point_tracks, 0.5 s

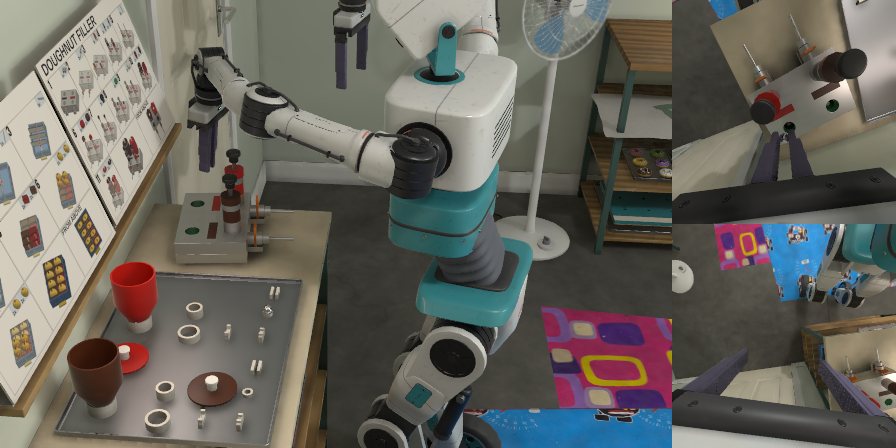R 39 -374 2214, -1 85 52, -37 48 -79, 128. L -302 -140 2080, -12 83 55, -31 49 -81, 16. Base. Camera 1128, 1 -85 -52
0: (351.4, 26.2, 2.152)
1: (361.0, 62.8, 2.273)
2: (339.7, 83.5, 2.155)
10: (208.0, 117.2, 2.014)
11: (202.7, 166.4, 2.065)
12: (209.3, 159.6, 2.095)
base: (0.000, 0.000, 0.000)

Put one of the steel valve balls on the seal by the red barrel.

0: (351.4, 26.0, 2.152)
1: (361.0, 62.7, 2.273)
2: (339.8, 83.3, 2.155)
10: (199.0, 147.5, 2.049)
11: (194.5, 193.1, 2.108)
12: (198.5, 189.3, 2.124)
